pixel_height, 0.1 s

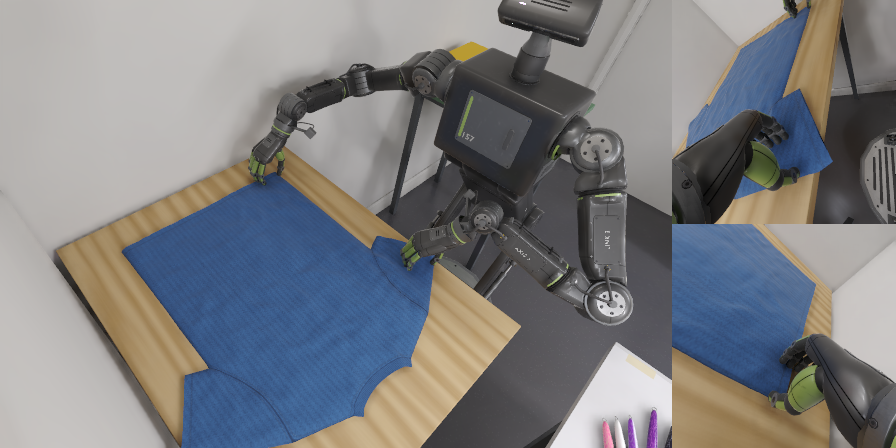R -146 858 974, 1 100 -1, -73 0 -68, 46, tips 15 16 124, 21 77 125, 4 78 125, -12 78 122, -27 80 109. L 281 854 669, 0 100 -1, 99 0 -11, 47, tips 15 -16 124, 21 -78 126, 4 -78 125, -12 -78 122, -27 -80 109. Base. Camera 875, 5 74 68, 100 -6 0

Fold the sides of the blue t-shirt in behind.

R270176014500500500501t500500500i500500500m500500500r500500500l500501500 L421259019501500500501t500500500i500500500m500500500r500500500l500499500 B500500500
